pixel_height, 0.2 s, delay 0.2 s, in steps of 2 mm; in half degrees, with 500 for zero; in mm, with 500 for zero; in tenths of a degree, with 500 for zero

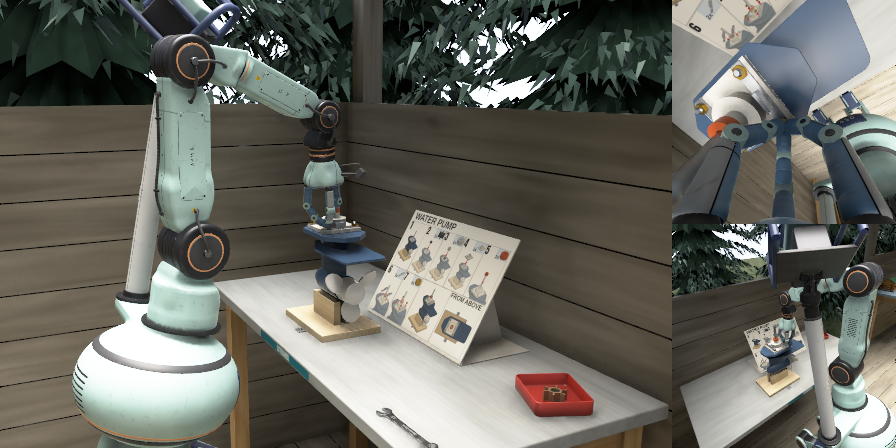R -25 314 1607, 5 99 11, -66 11 -74, 0, tips 0 -7 144, 6 5 144, -8 4 144. Base. Camera 1313, 0 20 98, 100 0 0

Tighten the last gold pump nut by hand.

R325219501506456491517t500490503i510504503m492504503 B500500500
